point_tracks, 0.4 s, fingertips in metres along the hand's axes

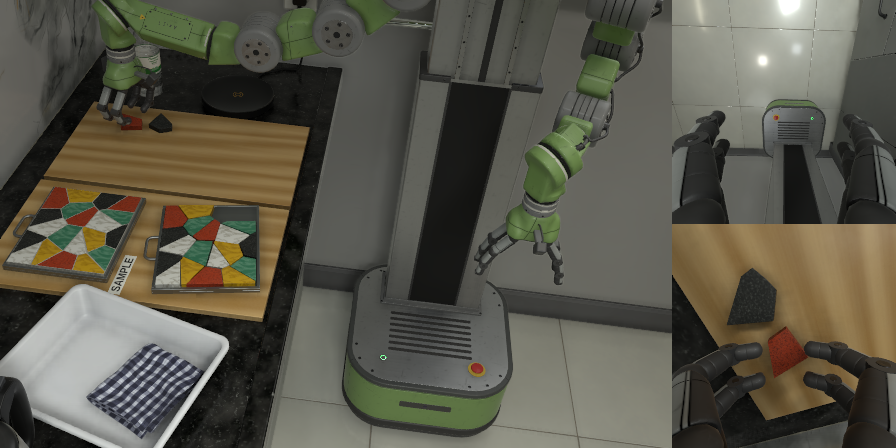R -470 -245 1657, -7 75 66, -44 57 -69, 40, tips 18 -28 131, 18 28 130, -18 28 130, -18 -28 130. L 347 82 1384, -7 75 66, -99 -12 4, 126, tips 18 74 147, 18 -74 147, -18 -74 147, -18 74 147. Base. Camera 978, 7 -75 -66
0: (122.4, 68.5, 1.578)
1: (137.2, 109.3, 1.677)
2: (120.4, 121.6, 1.636)
3 thumb: (0.018, -0.028, 0.131)
4 index: (0.018, 0.028, 0.130)
5 middle: (-0.018, 0.028, 0.130)
6 ring: (-0.018, -0.028, 0.130)
10: (533.1, 218.9, 1.304)
11: (479.1, 261.6, 1.386)
12: (556.0, 271.0, 1.381)
13 thumb: (0.018, 0.074, 0.147)
14 index: (0.018, -0.074, 0.147)
15 middle: (-0.018, -0.074, 0.147)
16 ring: (-0.018, 0.074, 0.147)
base: (0.000, 0.000, 0.000)

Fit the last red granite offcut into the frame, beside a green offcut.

0: (123.0, 75.3, 1.588)
1: (137.0, 115.8, 1.686)
2: (121.5, 127.3, 1.648)
3 thumb: (0.018, -0.023, 0.131)
4 index: (0.018, 0.025, 0.130)
5 middle: (-0.018, 0.025, 0.130)
6 ring: (-0.018, -0.025, 0.130)
10: (532.9, 218.9, 1.304)
11: (479.0, 261.6, 1.386)
12: (555.9, 271.0, 1.381)
